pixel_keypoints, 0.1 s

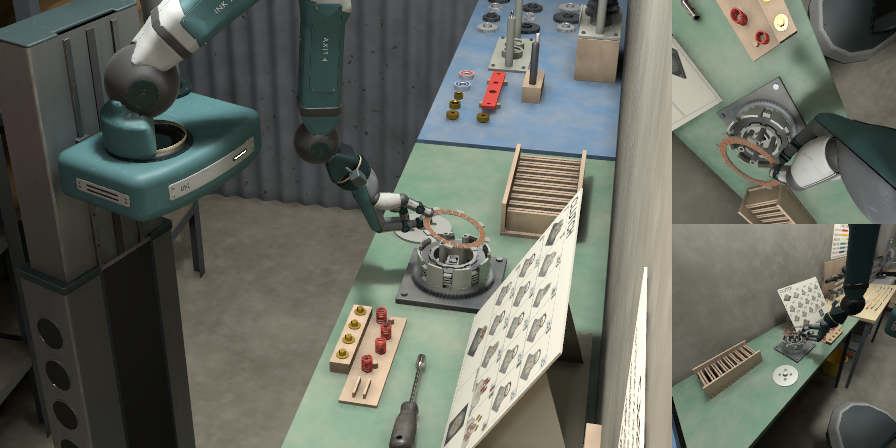R 153 -14 1844, 98 10 16, -18 80 57, 0, tips 16 40 124, 17 53 125, 7 45 63. Base. Camera 1041, -2 -86 -50

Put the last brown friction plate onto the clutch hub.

R522481502592489504587507505t501509497i501491497m500500500 B500500500
